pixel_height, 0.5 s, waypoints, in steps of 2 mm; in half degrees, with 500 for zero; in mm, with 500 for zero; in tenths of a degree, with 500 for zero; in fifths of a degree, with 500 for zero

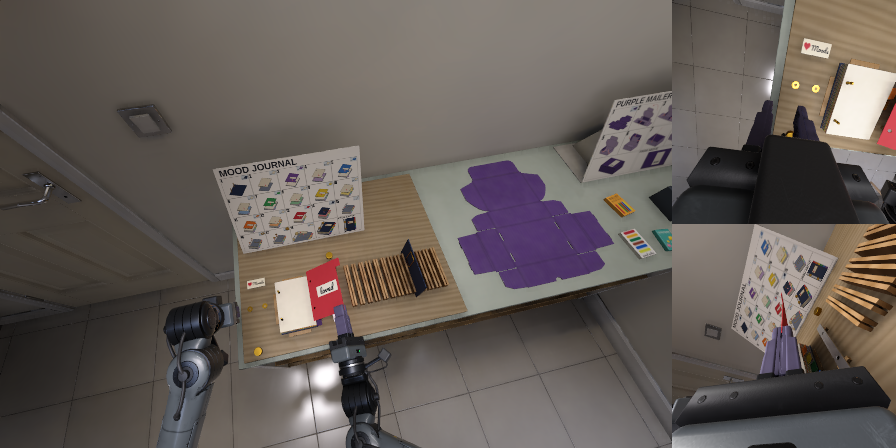R 12 765 143, -20 3 98, 54 83 9, 0. L -279 743 130, -5 97 25, 98 0 21, 30. Base. Head 0 62. Camera 1689, 0 88 47, 100 0 0

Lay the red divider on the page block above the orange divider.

R317317456490500539499 L227313473 B500500500 E502500
